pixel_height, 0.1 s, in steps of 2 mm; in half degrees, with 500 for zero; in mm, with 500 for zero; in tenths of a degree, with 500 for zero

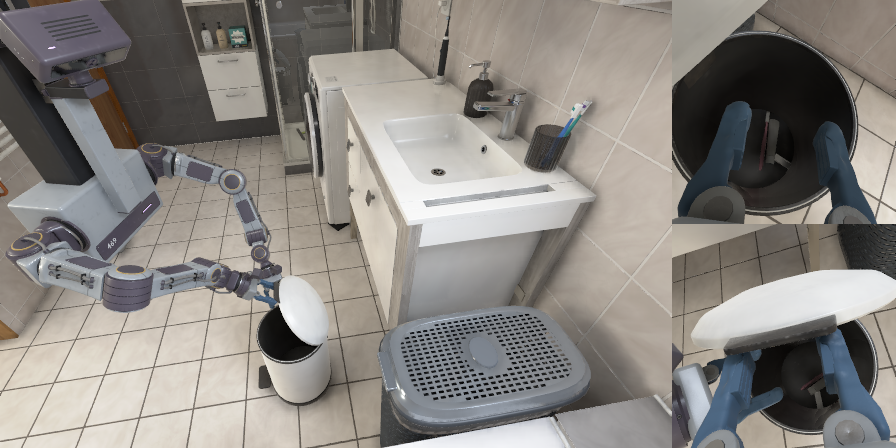R -237 831 655, 75 65 12, 16 1 -99, 45. L -237 943 710, 39 60 -70, -88 0 -48, 46. Base. Camera 1387, -3 65 76, 100 4 0

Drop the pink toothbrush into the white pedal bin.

R271293278 L279300222 B500500500
